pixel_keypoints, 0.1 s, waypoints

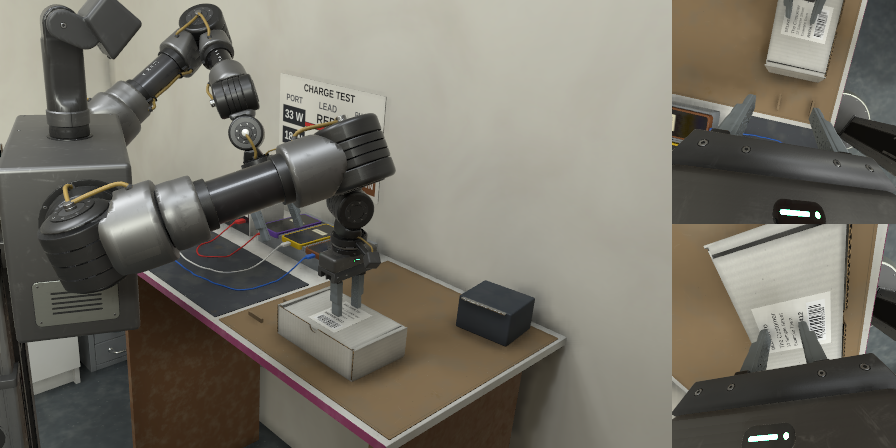R 21 158 1301, -2 93 38, -74 24 -63, 40. L -113 10 1391, 33 94 11, -73 33 -59, 76. Base. Camera 690, 5 -93 -35

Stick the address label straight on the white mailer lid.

R511546504521621504498636504 L426424499 B500500500
